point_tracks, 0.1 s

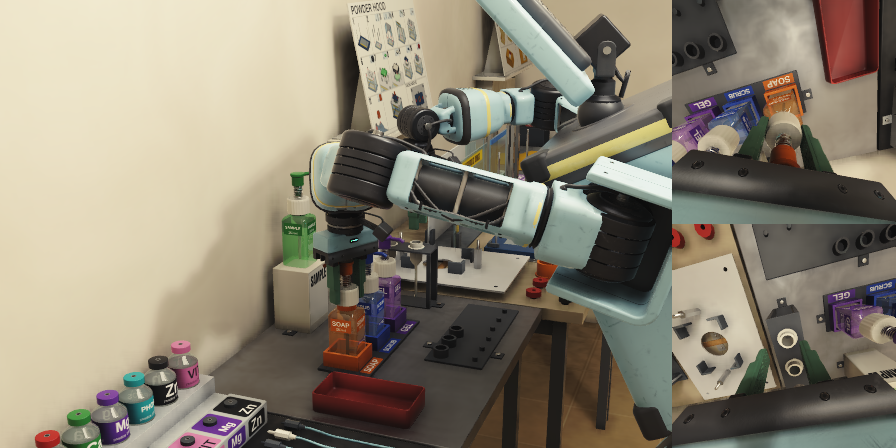R 174 -7 1888, 2 96 28, -40 26 -88, 43. L 19 125 1604, 2 96 29, -80 19 -57, 43. Base. Camera 1491, -2 -96 -28
0: (417.1, 164.2, 1.855)
1: (421.7, 215.8, 1.916)
2: (412.1, 223.5, 1.861)
10: (344.5, 228.9, 1.570)
11: (331.8, 296.6, 1.587)
12: (359.5, 288.5, 1.622)
base: (0.000, 0.000, 0.000)

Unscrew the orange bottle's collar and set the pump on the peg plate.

0: (416.9, 164.3, 1.855)
1: (421.5, 215.9, 1.916)
2: (411.9, 223.6, 1.861)
10: (344.0, 228.9, 1.570)
11: (338.9, 297.4, 1.582)
12: (351.1, 287.7, 1.627)
